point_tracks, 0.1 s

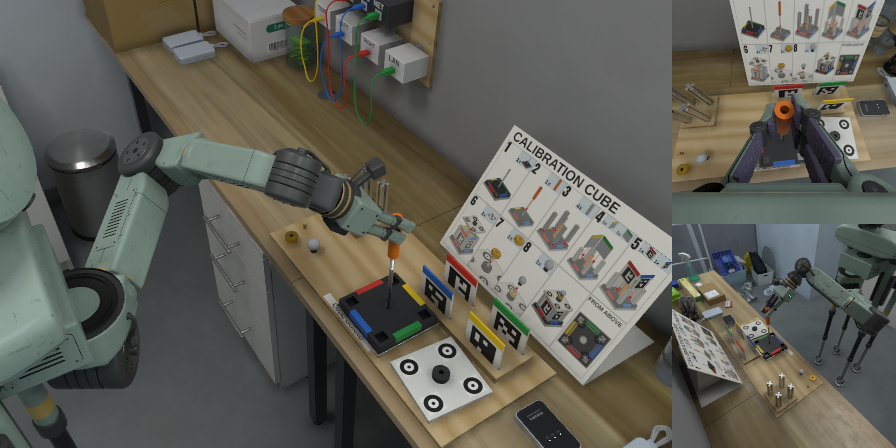R 102 3 1069, 66 27 70, 45 60 -66, 18. Base. Camera 985, 1 -73 -68
0: (349.1, 204.0, 0.985)
1: (389.4, 218.2, 1.082)
2: (400.9, 231.6, 1.057)
base: (0.000, 0.000, 0.000)

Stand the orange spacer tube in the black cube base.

0: (349.0, 205.0, 0.988)
1: (390.5, 220.6, 1.081)
2: (399.4, 231.0, 1.062)
